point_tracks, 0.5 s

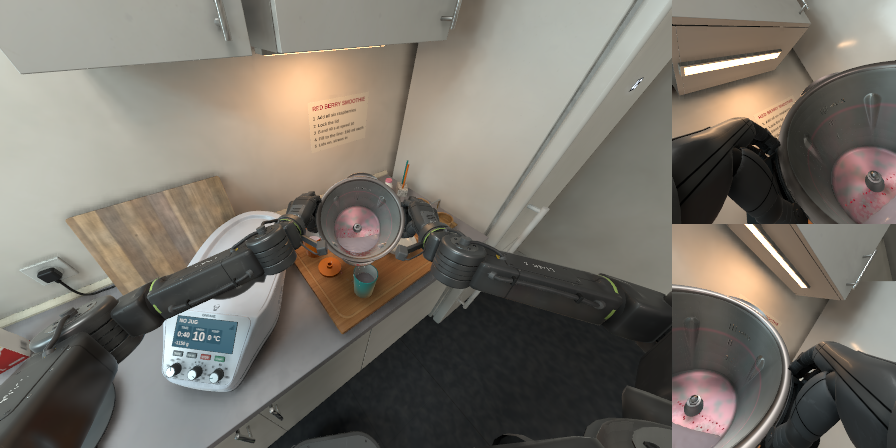R 165 -9 559, -19 14 97, 9 -98 16, 58, tips 6 3 104, 13 74 105, 3 74 106, -11 73 102, -24 72 92. L -45 -21 571, 29 17 94, -5 99 -16, 59, tips 7 -2 104, 14 -74 105, 3 -74 105, -11 -74 102, -23 -75 92. Base. Head -7 43. Camera 706, 0 -73 -68
0: (429.7, 209.4, 0.443)
1: (400.4, 234.8, 0.553)
2: (401.6, 204.0, 0.566)
3: (0.006, 0.003, 0.104)
4: (0.013, 0.074, 0.105)
5: (0.003, 0.074, 0.106)
6: (-0.011, 0.073, 0.102)
7: (-0.024, 0.072, 0.092)
10: (296.3, 202.6, 0.458)
11: (316.5, 230.0, 0.565)
12: (318.4, 199.7, 0.578)
13: (0.007, -0.002, 0.104)
14: (0.014, -0.074, 0.105)
15: (0.003, -0.074, 0.105)
16: (-0.011, -0.074, 0.102)
17: (-0.023, -0.075, 0.092)
base: (0.000, 0.000, 0.000)
head: (-0.121, 0.751)

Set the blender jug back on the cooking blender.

0: (381.9, 187.1, 0.418)
1: (361.0, 223.8, 0.518)
2: (361.4, 198.9, 0.540)
3: (0.015, 0.044, 0.096)
4: (0.017, 0.056, 0.104)
5: (0.004, 0.064, 0.104)
6: (-0.010, 0.068, 0.101)
7: (-0.023, 0.072, 0.092)
10: (248.1, 182.3, 0.431)
11: (277.2, 220.0, 0.528)
12: (281.0, 195.5, 0.550)
13: (0.015, -0.044, 0.095)
14: (0.017, -0.054, 0.104)
15: (0.004, -0.066, 0.104)
16: (-0.010, -0.070, 0.102)
17: (-0.023, -0.074, 0.093)
head: (-0.119, 0.751)
